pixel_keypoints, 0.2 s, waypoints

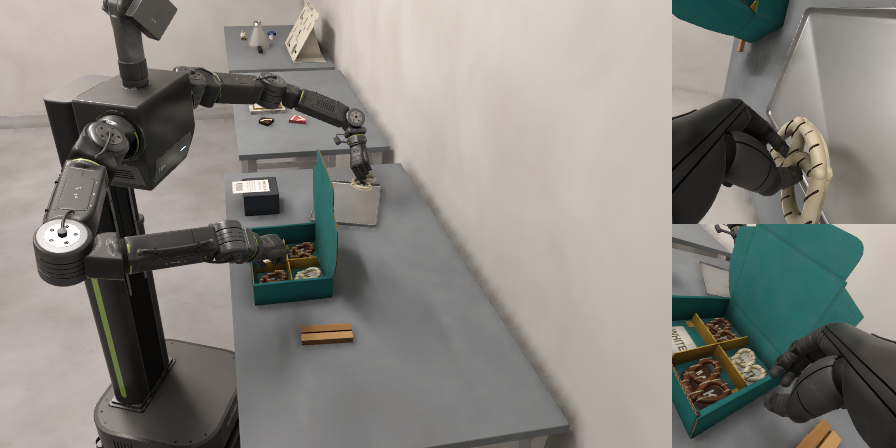R -155 87 1298, -4 61 79, 76 -49 42, 14, tips 13 26 105, 20 52 105, 6 52 105, -8 34 56, -18 33 50. L 93 -146 1871, 39 82 42, 21 -52 83, 3, tips 13 -29 104, 13 -52 105, 6 -37 55, -8 -34 49, -18 -34 44. Base. Camera 945, 3 -84 -54

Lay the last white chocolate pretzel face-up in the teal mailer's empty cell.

R429508500428559501437550499t500500500i500500500m500500500r500500500l500500500 L501386487515432487515435491t501492498i501508498m500500499r500500500l500499499 B500500500
